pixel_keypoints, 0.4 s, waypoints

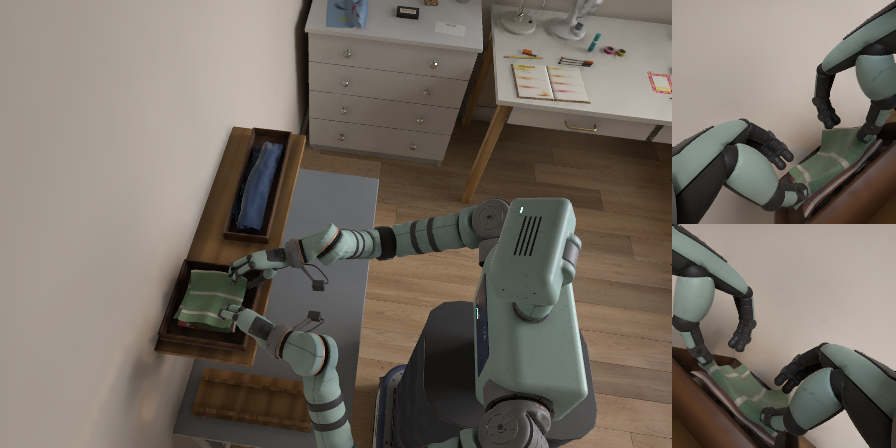R -200 125 1072, -67 60 44, -71 -34 -61, 27, tips 13 19 104, 18 59 105, 4 59 105. L -208 193 1026, -60 8 79, 69 55 47, 27, tips 13 -19 104, 18 -59 105, 4 -59 105. Base. Camera 2111, 4 -55 -83

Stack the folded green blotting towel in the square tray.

R466521451440577456419566451t500501500i500500500m500500500 L455634446432637454411618450t500501500i500500500m500500500 B500500500
